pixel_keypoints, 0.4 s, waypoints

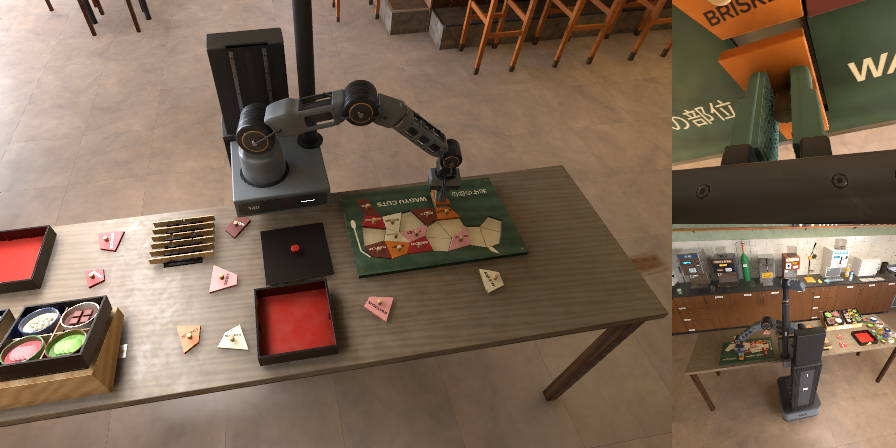R 359 -101 1524, 4 61 79, -100 0 5, 13. Base. Camera 1148, 0 -64 -77

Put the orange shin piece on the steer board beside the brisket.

R606422502606457503599458503 B500500500
